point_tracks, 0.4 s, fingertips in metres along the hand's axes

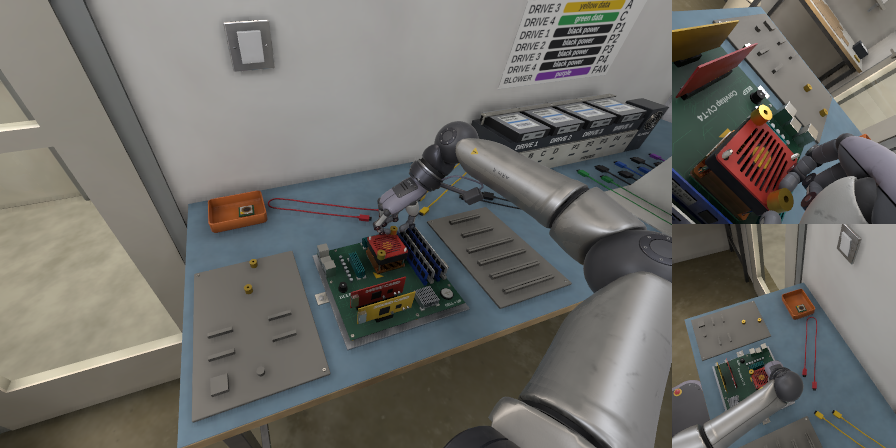R 115 17 603, 1 74 67, -97 17 -18, 11, tips 15 23 90, 15 54 91, 6 38 53, -8 36 47. Base. Head -30 42. Camera 475, 0 -74 -67
0: (400.6, 181.6, 0.523)
1: (399.5, 230.2, 0.606)
2: (385.2, 232.9, 0.600)
3 thumb: (0.015, 0.023, 0.090)
4 index: (0.015, 0.054, 0.091)
5 middle: (0.006, 0.038, 0.053)
6 ring: (-0.008, 0.036, 0.047)
base: (0.000, 0.000, 0.000)
head: (-0.525, 0.732)

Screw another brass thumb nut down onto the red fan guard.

0: (399.6, 182.4, 0.521)
1: (392.6, 227.1, 0.613)
2: (390.0, 237.5, 0.591)
3 thumb: (0.015, 0.022, 0.090)
4 index: (0.014, 0.056, 0.091)
5 middle: (0.006, 0.037, 0.058)
6 ring: (-0.008, 0.035, 0.051)
head: (-0.527, 0.732)
